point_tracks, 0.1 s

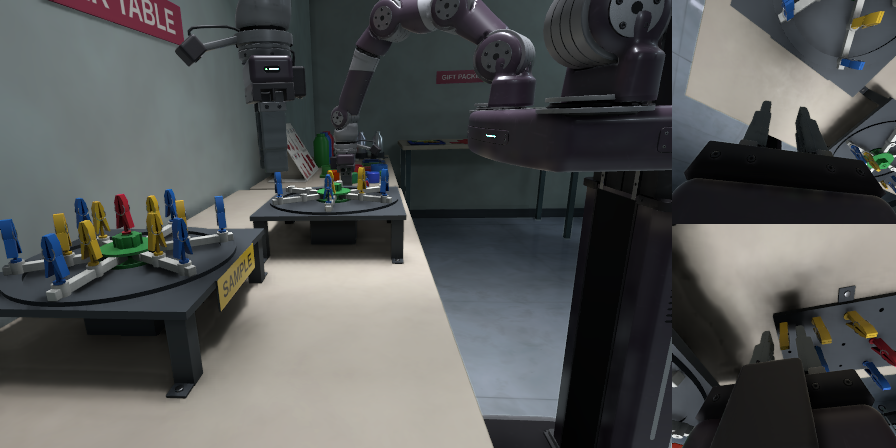R 34 -87 1193, 4 96 26, 9 -26 96, 34. L -82 -83 524, 4 96 27, -29 -24 92, 36. Base. Camera 291, -3 -96 -27
0: (345.1, 153.2, 1.162)
1: (345.7, 195.6, 1.167)
2: (346.8, 192.1, 1.219)
10: (264.5, 61.6, 0.492)
11: (269.3, 157.6, 0.550)
12: (275.8, 161.9, 0.498)
base: (0.000, 0.000, 0.000)

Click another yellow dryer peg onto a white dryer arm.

0: (344.9, 153.7, 1.161)
1: (345.5, 196.1, 1.167)
2: (346.6, 192.5, 1.219)
10: (264.8, 61.5, 0.491)
11: (269.6, 157.6, 0.549)
12: (276.1, 161.9, 0.497)
